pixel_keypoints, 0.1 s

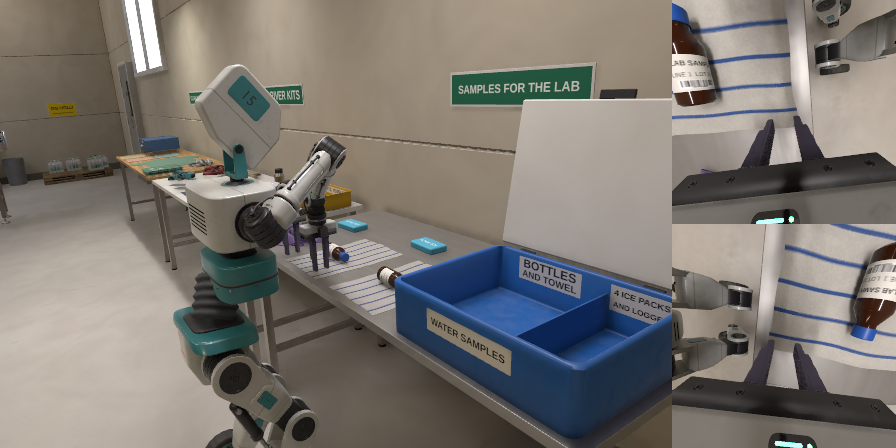R -56 156 1792, 7 96 28, 85 -20 49, 36. L -178 108 1985, 6 96 28, -85 20 -49, 36. Base. Camera 687, -7 -96 -28

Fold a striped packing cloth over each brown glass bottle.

R482516500477565501490560501 L453496500450540500462536500 B500500500
